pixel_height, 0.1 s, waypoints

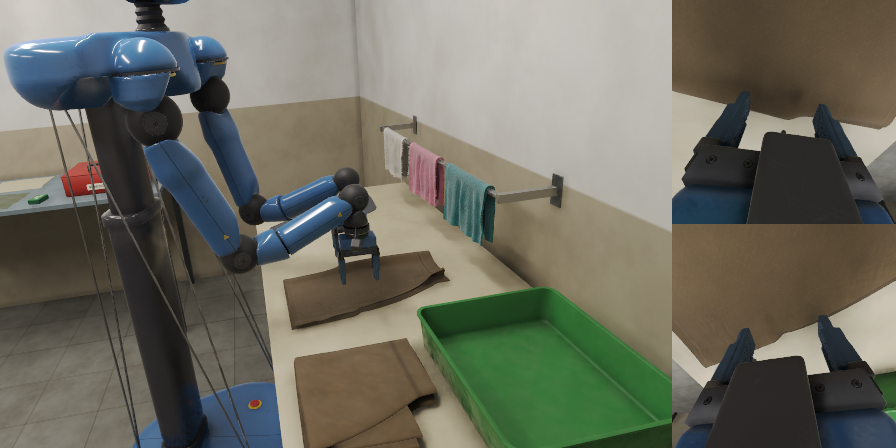R 20 620 1196, 1 100 -1, 99 -1 13, 80. L 4 619 1367, 1 100 -2, -95 0 -30, 80. Base. Camera 702, -3 36 93, 100 7 0

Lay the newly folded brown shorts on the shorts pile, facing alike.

R359273082500494501500 L345248082502512500500 B500500500
